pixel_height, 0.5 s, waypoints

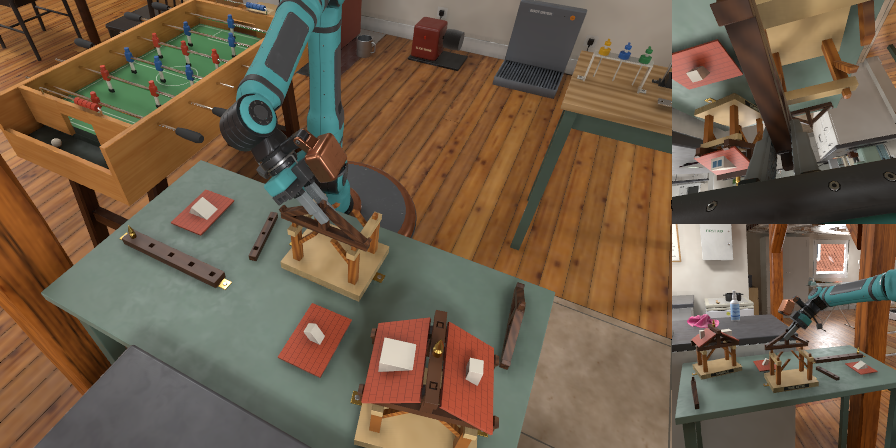R -22 628 644, 62 71 -33, 48 0 88, 16. Camera 825, 0 71 70, 100 0 0

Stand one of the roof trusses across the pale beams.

R324219180501500500484
